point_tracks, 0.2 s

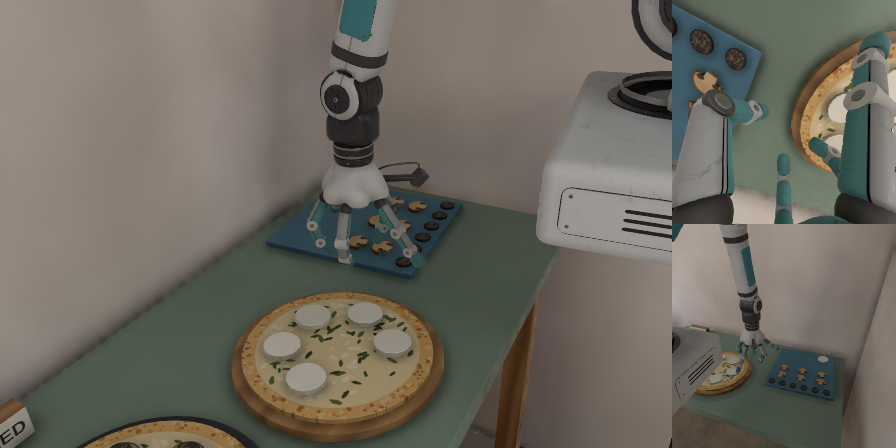R 33 36 954, 5 88 47, -82 30 -49, 64, tips 0 -40 142, 108 -35 133, 23 33 142, -24 32 142, -113 -37 129. Base. Camera 574, -5 -88 -47
0: (353.5, 176.9, 0.898)
1: (376.4, 237.2, 0.975)
2: (334.3, 254.1, 0.934)
3: (0.000, -0.040, 0.142)
4: (0.108, -0.035, 0.133)
5: (0.023, 0.033, 0.142)
6: (-0.024, 0.032, 0.142)
7: (-0.113, -0.037, 0.129)
base: (0.000, 0.000, 0.000)

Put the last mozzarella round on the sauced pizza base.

0: (350.2, 160.1, 0.944)
1: (374.6, 220.5, 1.015)
2: (330.1, 232.6, 0.985)
3: (0.000, -0.039, 0.142)
4: (0.112, -0.036, 0.129)
7: (-0.113, -0.036, 0.130)
